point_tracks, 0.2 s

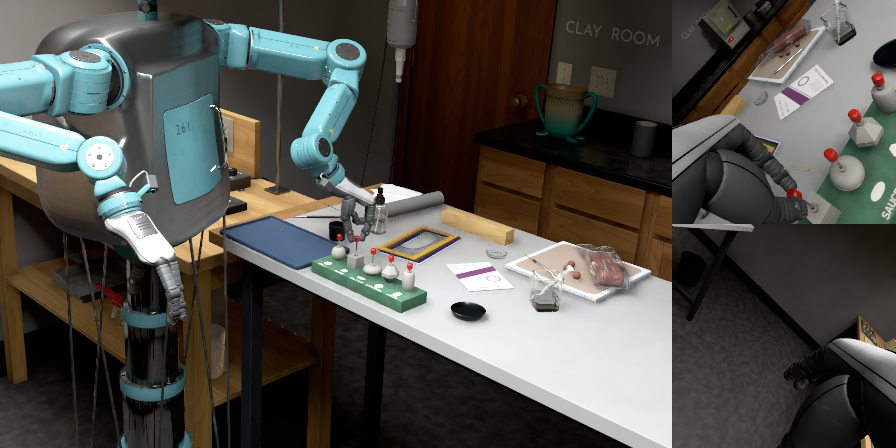R -271 116 1383, -4 93 36, 70 28 -66, 96, tips 15 -12 123, 21 106 124, 4 106 125. L 46 26 2011, -3 95 32, -91 10 -39, 1, tips 15 -35 125, 16 -59 126, 6 -43 72. Base. Camera 829, 4 -94 -35
0: (151.6, 226.0, 1.340)
1: (132.6, 287.9, 1.421)
2: (176.8, 313.9, 1.345)
3: (0.015, -0.012, 0.123)
4: (0.021, 0.106, 0.124)
5: (0.004, 0.106, 0.125)
10: (358.0, 182.2, 1.973)
11: (351.7, 235.6, 2.007)
12: (360.4, 234.5, 2.015)
13: (0.015, -0.035, 0.125)
14: (0.016, -0.059, 0.126)
15: (0.006, -0.043, 0.072)
base: (0.000, 0.000, 0.000)

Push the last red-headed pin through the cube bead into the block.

10: (357.7, 184.2, 1.972)
11: (351.5, 237.4, 2.008)
12: (359.8, 236.3, 2.016)
13: (0.015, -0.038, 0.124)
14: (0.016, -0.056, 0.125)
